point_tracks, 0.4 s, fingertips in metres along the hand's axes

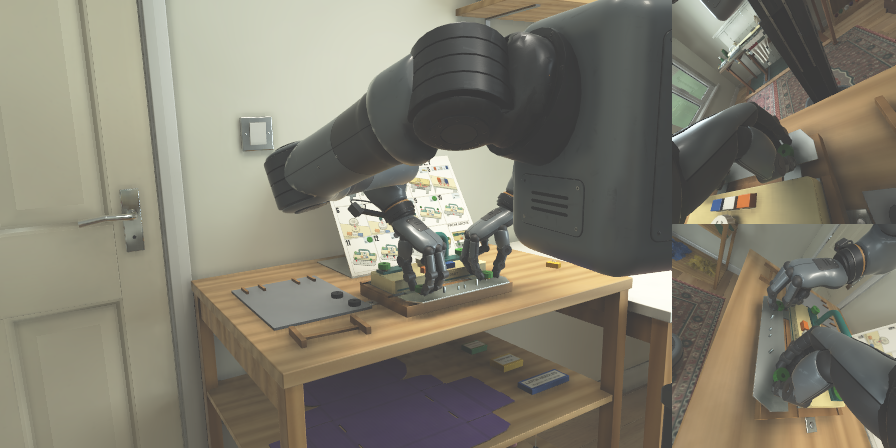R 318 100 1091, 6 98 18, -100 7 -5, 17, tips 17 30 123, 25 63 125, 6 62 123, -13 41 58. L 164 120 1013, 4 98 19, -70 -11 70, 16, tips 17 -31 123, 25 -64 124, 6 -64 124, -13 -41 58. Base. Camera 356, -4 -98 -18
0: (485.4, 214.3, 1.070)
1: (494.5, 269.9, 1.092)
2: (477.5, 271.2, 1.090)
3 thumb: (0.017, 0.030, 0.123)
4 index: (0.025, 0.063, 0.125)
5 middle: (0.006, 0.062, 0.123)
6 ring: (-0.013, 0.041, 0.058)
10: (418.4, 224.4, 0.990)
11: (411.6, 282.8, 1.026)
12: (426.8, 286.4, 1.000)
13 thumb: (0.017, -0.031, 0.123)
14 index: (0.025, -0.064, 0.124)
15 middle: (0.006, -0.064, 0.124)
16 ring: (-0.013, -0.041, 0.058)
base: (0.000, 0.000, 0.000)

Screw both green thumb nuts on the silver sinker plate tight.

0: (486.2, 214.0, 1.068)
1: (491.0, 270.1, 1.089)
2: (480.5, 270.3, 1.091)
3 thumb: (0.019, 0.041, 0.120)
4 index: (0.024, 0.055, 0.123)
5 middle: (0.006, 0.058, 0.123)
6 ring: (-0.013, 0.043, 0.056)
10: (419.5, 223.9, 0.990)
11: (415.7, 283.0, 1.021)
12: (423.4, 285.5, 1.004)
13 thumb: (0.019, -0.053, 0.115)
14 index: (0.024, -0.054, 0.121)
15 middle: (0.006, -0.053, 0.120)
16 ring: (-0.013, -0.042, 0.057)
